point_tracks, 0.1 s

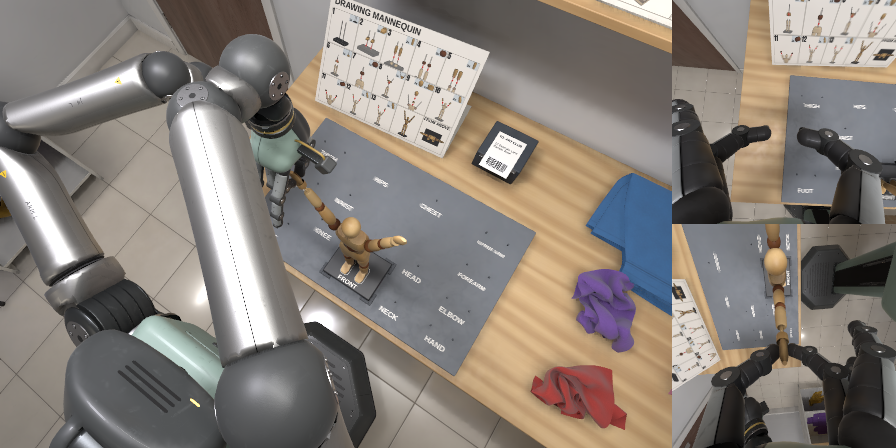R -67 -78 666, 9 38 92, -56 79 -27, 5, tips 0 -12 144, 23 78 145, 0 10 146, -23 84 143. L -161 -274 942, 35 -12 93, 82 51 -25, 26, tips 0 23 129, 23 -100 132, 0 -21 131, -23 -103 129. Base. Camera 1049, -9 -32 -94
0: (277.0, 131.8, 0.555)
1: (298.0, 169.5, 0.669)
2: (289.2, 180.9, 0.662)
3: (0.000, -0.012, 0.144)
4: (0.023, 0.078, 0.145)
5: (0.000, 0.010, 0.146)
6: (-0.023, 0.084, 0.143)
10: (234.6, 94.9, 0.831)
11: (272.9, 108.2, 0.936)
12: (257.1, 99.5, 0.948)
13: (0.000, 0.023, 0.129)
14: (0.023, -0.100, 0.132)
15: (0.000, -0.021, 0.131)
16: (-0.023, -0.103, 0.129)
base: (0.000, 0.000, 0.000)

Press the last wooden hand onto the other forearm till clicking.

0: (280.0, 134.3, 0.559)
1: (299.6, 172.7, 0.672)
2: (292.4, 181.9, 0.666)
3: (0.000, -0.002, 0.140)
5: (0.000, -0.007, 0.138)
6: (-0.023, 0.090, 0.139)
10: (234.7, 95.0, 0.830)
11: (273.0, 108.3, 0.936)
12: (257.2, 99.5, 0.947)
14: (0.023, -0.104, 0.128)
